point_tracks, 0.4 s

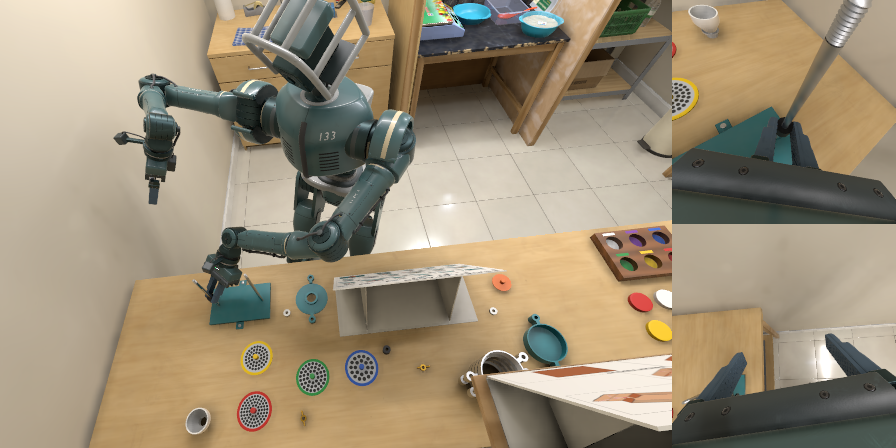R -523 -113 916, -45 60 67, -24 -80 55, 110. L -378 220 971, -42 87 26, -78 -49 39, 19. Base. Camera 983, -6 -56 -83
0: (156.9, 152.7, 0.836)
1: (152.0, 200.8, 0.880)
2: (155.4, 167.9, 0.952)
10: (224.4, 262.2, 0.940)
11: (207.3, 291.4, 0.979)
12: (215.4, 298.9, 0.963)
base: (0.000, 0.000, 0.000)

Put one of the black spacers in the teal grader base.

0: (156.9, 152.8, 0.837)
1: (152.0, 200.8, 0.881)
2: (155.5, 167.9, 0.953)
10: (229.4, 268.9, 0.979)
11: (214.6, 298.4, 1.014)
12: (218.7, 302.2, 1.006)
